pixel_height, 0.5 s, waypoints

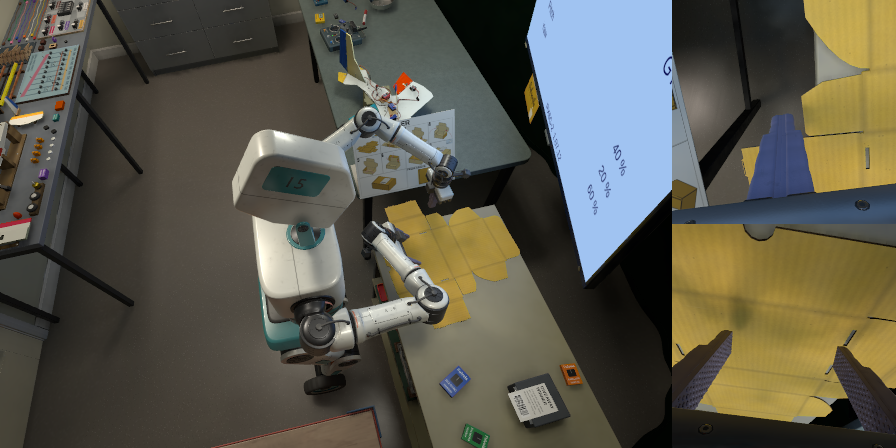R 193 1267 631, 56 81 16, -27 0 96, 104. L 292 1256 824, -2 100 8, 27 9 -96, 0. Base. Camera 1303, -6 86 51, 100 7 0

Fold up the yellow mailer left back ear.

R409253003500500499500 L430206026 B500500500
